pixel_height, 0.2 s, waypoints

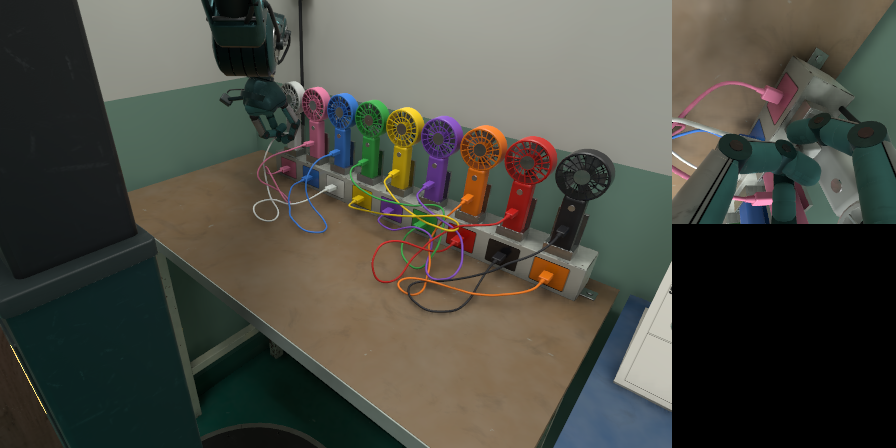R -126 334 955, 24 94 25, 64 -34 69, 12, tips 0 20 119, 10 6 144, -10 6 144. Base. Camera 439, 1 50 86, 100 -1 0

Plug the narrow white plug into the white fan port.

R278134120503500497507t500459518i508505491m492505491 B500500500
